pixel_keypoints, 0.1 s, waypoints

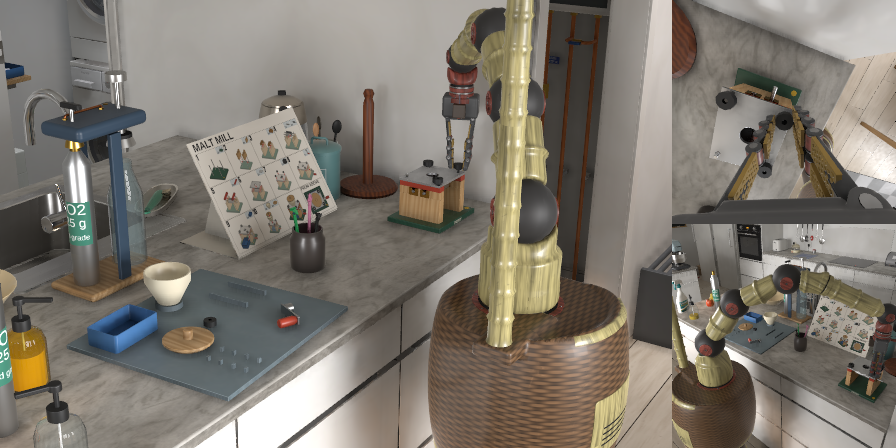R 323 -167 2724, 0 93 36, 97 8 -21, 26. Base. Camera 990, 0 -93 -36

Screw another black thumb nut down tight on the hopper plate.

R622342501614406501627408501 B500500500
